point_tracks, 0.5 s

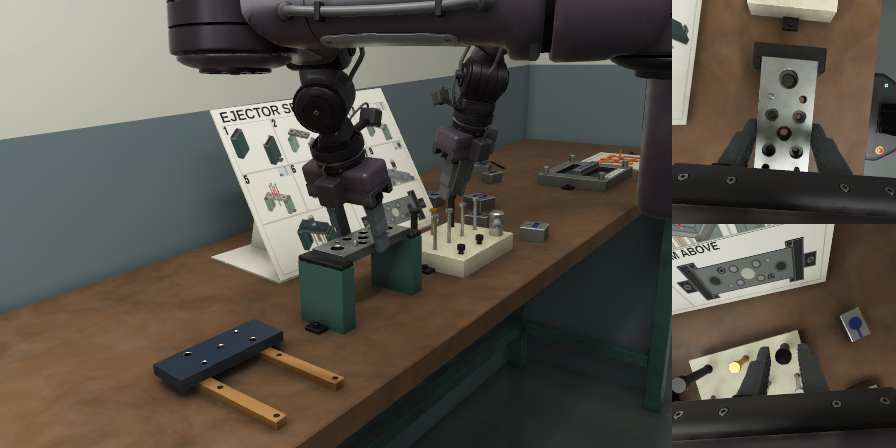R 209 -61 1140, -15 85 50, 78 -20 59, 29. L 37 19 884, 25 83 51, 76 16 -63, 56. Base. Camera 375, -4 -96 -29
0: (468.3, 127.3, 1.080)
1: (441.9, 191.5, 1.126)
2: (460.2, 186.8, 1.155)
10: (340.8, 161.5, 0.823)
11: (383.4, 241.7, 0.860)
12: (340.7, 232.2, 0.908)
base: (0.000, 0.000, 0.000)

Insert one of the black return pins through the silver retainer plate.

0: (468.5, 126.7, 1.080)
1: (447.6, 189.5, 1.134)
2: (455.1, 187.6, 1.146)
10: (341.5, 160.8, 0.821)
11: (390.6, 242.6, 0.851)
12: (335.7, 230.5, 0.913)
